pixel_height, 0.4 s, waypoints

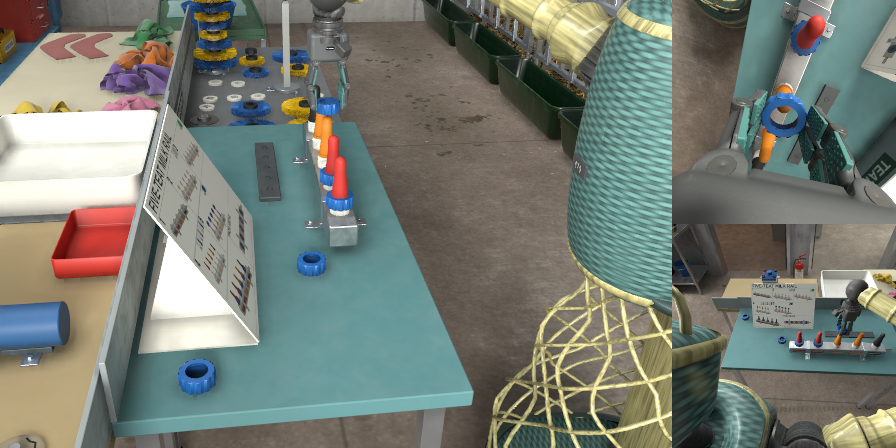R -11 493 1411, 0 100 0, -98 0 -19, 54. Base. Camera 717, 1 50 87, 100 -2 0

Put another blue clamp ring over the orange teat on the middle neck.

R326119174500450501494 B500500500
